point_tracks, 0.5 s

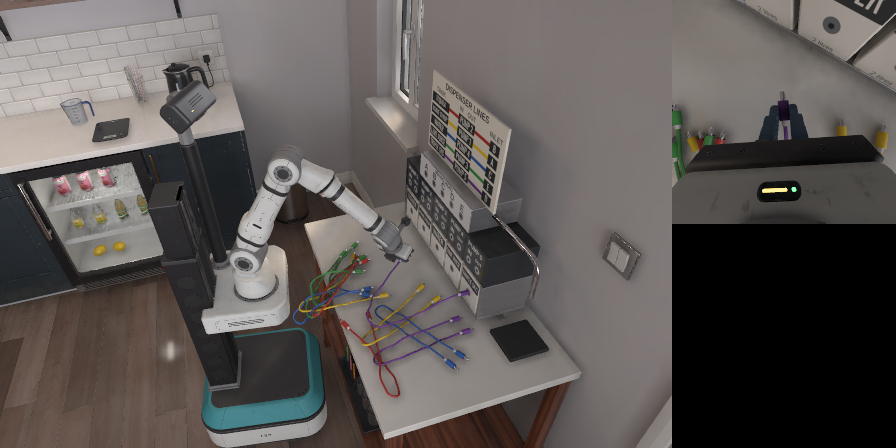R 232 118 1671, 35 40 85, 79 35 -50, 15. Base. Camera 1997, -6 -78 -63
0: (392.5, 244.2, 1.569)
1: (396.8, 254.7, 1.679)
2: (405.3, 258.5, 1.662)
base: (0.000, 0.000, 0.000)

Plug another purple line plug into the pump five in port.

0: (410.0, 242.0, 1.466)
1: (420.7, 256.3, 1.563)
2: (424.9, 259.7, 1.550)
